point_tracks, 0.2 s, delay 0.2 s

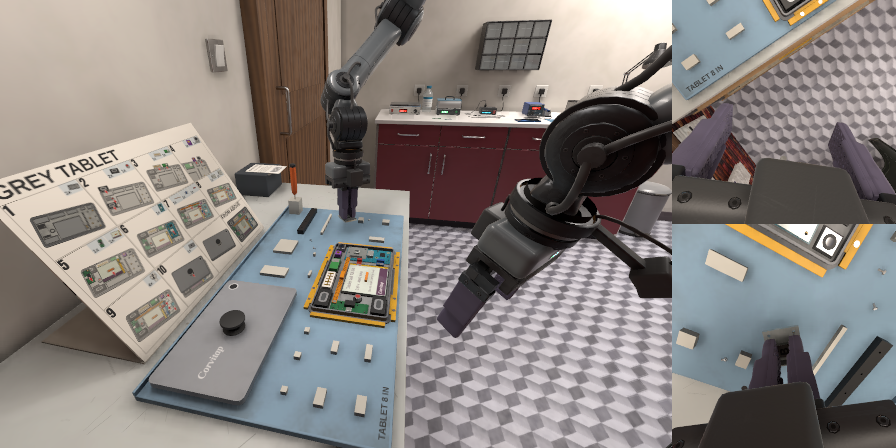R 27 -29 772, 0 91 42, -91 18 -38, 11. L 170 92 372, -15 74 65, 82 -28 50, 94. Base. Camera 395, -1 -88 -47
0: (346.8, 162.7, 0.721)
1: (351.8, 210.0, 0.778)
2: (340.5, 212.1, 0.766)
10: (536.3, 226.2, 0.293)
11: (505.0, 283.1, 0.400)
12: (448.3, 322.2, 0.343)
base: (0.000, 0.000, 0.000)

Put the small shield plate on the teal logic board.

0: (357.2, 167.9, 0.686)
1: (357.9, 215.5, 0.750)
2: (353.4, 220.3, 0.726)
10: (536.0, 226.0, 0.293)
11: (504.9, 283.0, 0.400)
12: (448.1, 321.9, 0.343)
